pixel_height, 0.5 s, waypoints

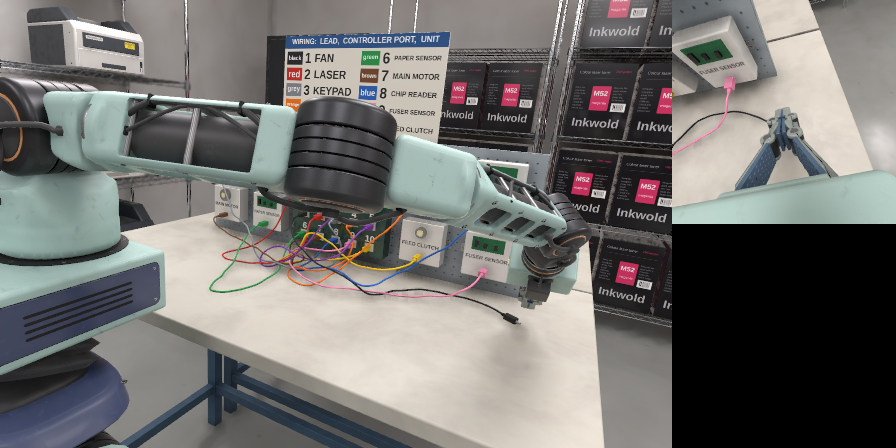R 386 311 750, 30 67 68, 92 0 -40, 0. Base. Camera 369, 2 24 97, 100 -7 0

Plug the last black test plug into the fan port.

R519295061499549502539 B500500500
